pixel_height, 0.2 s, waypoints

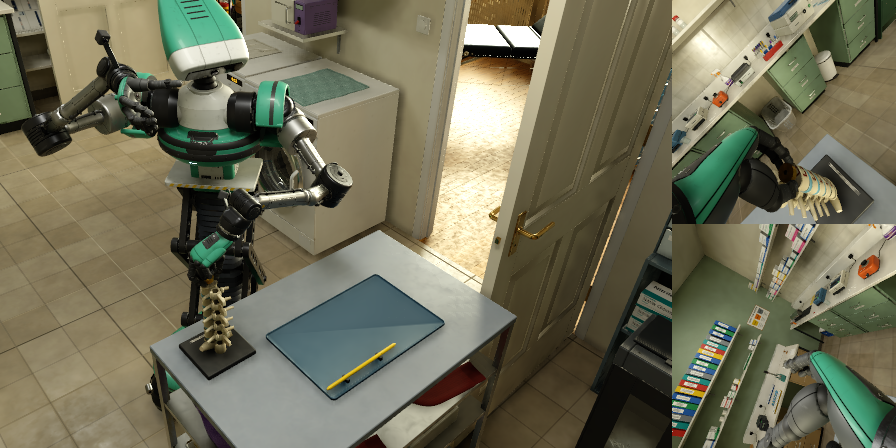R -337 489 1160, 94 -10 -32, -29 24 -92, 96, tips 15 -12 123, 21 106 124, 4 106 125, -13 107 122, -28 104 102. L -275 943 1134, 1 100 1, 87 -1 50, 19, tips 16 -27 124, 24 -61 125, 6 -60 125, -10 -41 57, -22 -41 51. Base. Camera 1190, 3 56 83, 100 -5 0

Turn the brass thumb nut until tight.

R162098701 L206277246500554501485t500486496i499507498m500507497r500500500l500499499 B500500500
